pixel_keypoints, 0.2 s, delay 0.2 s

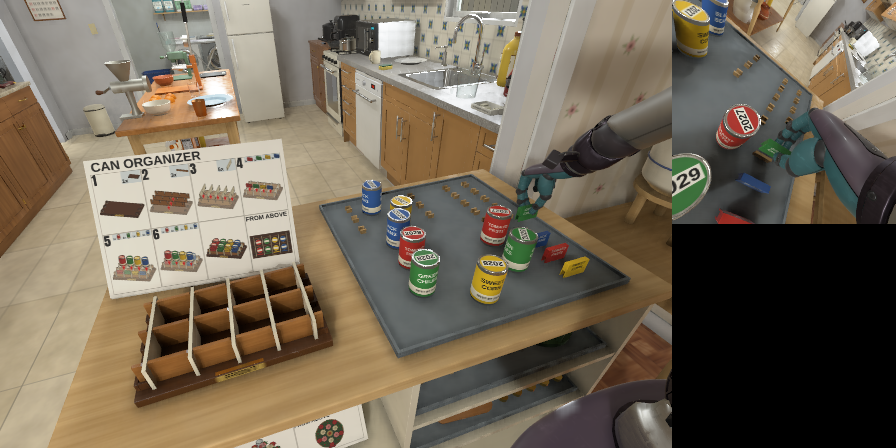R 458 -41 786, 5 82 56, -30 -53 79, 7, tips 15 35 124, 24 57 126, 7 57 125, -10 40 58, -22 41 52. Base. Camera 528, -5 -82 -57

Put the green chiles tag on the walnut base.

R709389483696465488690459481t501509497i499495499m499496498r499501499l500500500 B500500500
